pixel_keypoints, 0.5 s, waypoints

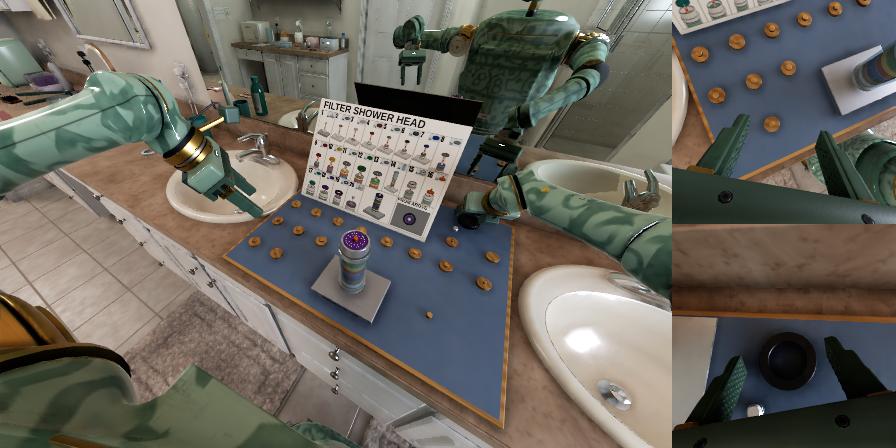R 395 -27 653, 15 17 97, 97 19 -18, 76. L -167 -48 452, 43 49 76, 41 64 -65, 64. Base. Camera 493, 0 -71 -71

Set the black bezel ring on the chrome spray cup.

R653475523616485519650494520 L362400500
